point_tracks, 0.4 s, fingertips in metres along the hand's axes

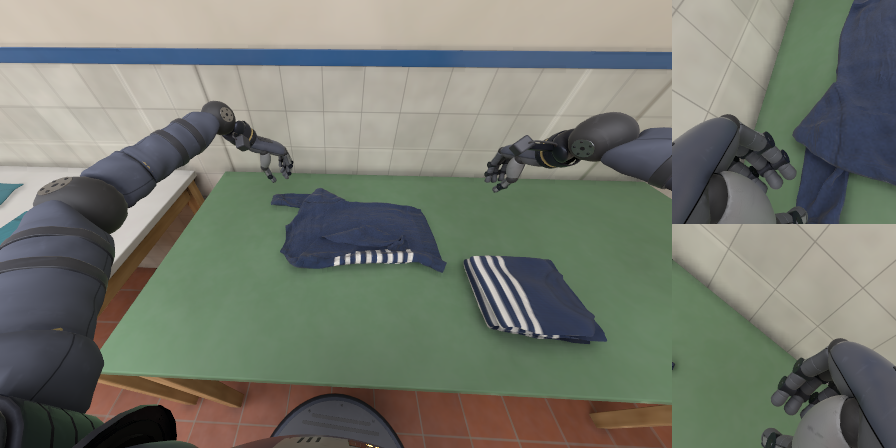R 406 -106 576, 0 59 81, -2 -81 59, 20, tips 15 29 124, 21 64 125, 4 64 125, -13 65 122, -28 67 109. L -175 -148 697, 3 69 73, -85 40 -35, 24, tips 15 -27 124, 21 -66 125, 4 -66 125, -13 -67 122, -27 -69 109. Head 7 46. Camera 521, 0 -70 -72
0: (524.8, 140.2, 0.479)
1: (496.5, 187.2, 0.564)
2: (489.8, 176.5, 0.588)
3 thumb: (0.015, 0.029, 0.124)
4 index: (0.021, 0.064, 0.125)
5 middle: (0.004, 0.064, 0.125)
6 ring: (-0.013, 0.065, 0.122)
7 little: (-0.028, 0.067, 0.109)
10: (269.7, 138.3, 0.610)
11: (272.1, 177.7, 0.689)
12: (285.3, 173.1, 0.705)
13 thumb: (0.015, -0.027, 0.124)
14 index: (0.021, -0.066, 0.125)
15 middle: (0.004, -0.066, 0.125)
16 ring: (-0.013, -0.067, 0.122)
17 little: (-0.027, -0.069, 0.109)
head: (0.122, 0.798)

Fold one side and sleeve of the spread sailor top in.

0: (524.9, 140.2, 0.479)
1: (496.6, 187.3, 0.564)
2: (489.8, 176.5, 0.588)
10: (257.4, 138.0, 0.636)
11: (260.3, 175.5, 0.717)
12: (273.9, 172.6, 0.727)
15 middle: (0.004, -0.067, 0.125)
